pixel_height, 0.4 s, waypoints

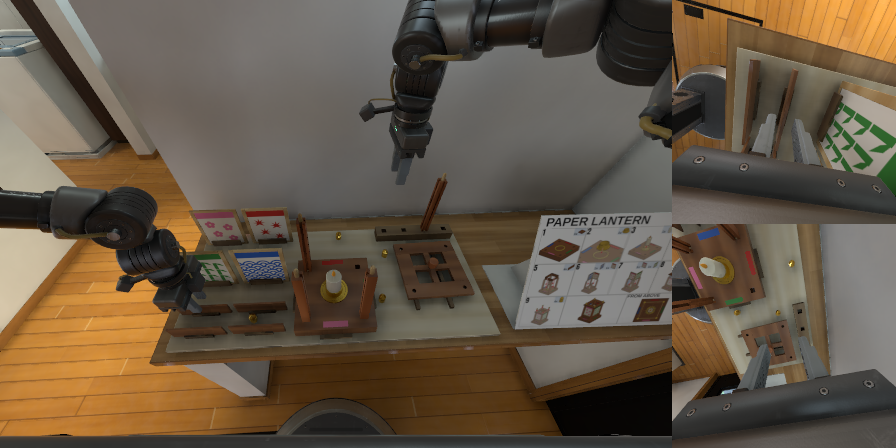R 142 347 472, -1 100 0, -6 0 100, 40. L -338 575 267, 0 100 0, -4 0 100, 24. Base. Head 0 48. Camera 656, 0 74 67, 100 0 0

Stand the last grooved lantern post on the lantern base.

R437165297500501499500 L198301081500501500500 B500500500
